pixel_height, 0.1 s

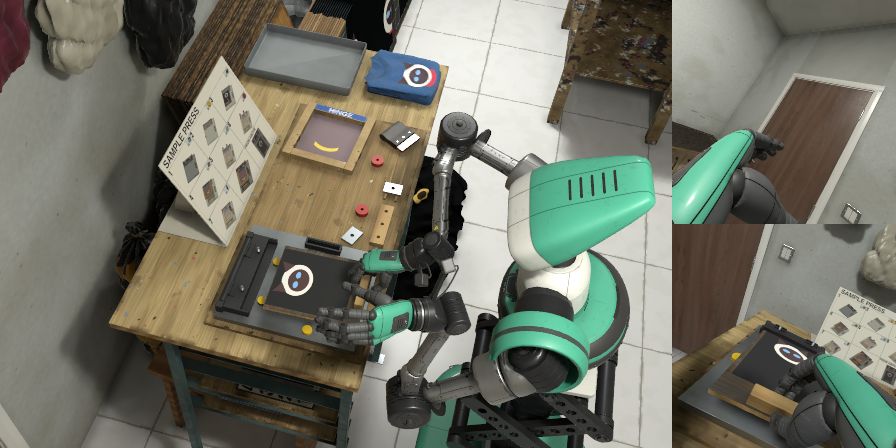R 118 1554 1035, -32 93 -18, -93 -27 27, 15, tips 15 32 124, 24 62 126, 6 62 125, -10 43 56, -22 41 51. L 42 1183 767, -92 9 39, 38 44 81, 96, tips 15 12 123, 21 -106 124, 4 -106 125, -13 -107 122, -28 -104 102. Base. Camera 1640, 3 78 62, 100 -4 0

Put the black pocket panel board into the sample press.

R363295065502502504485t502526490i497486495m499487494r500500500l500500500 L335299457
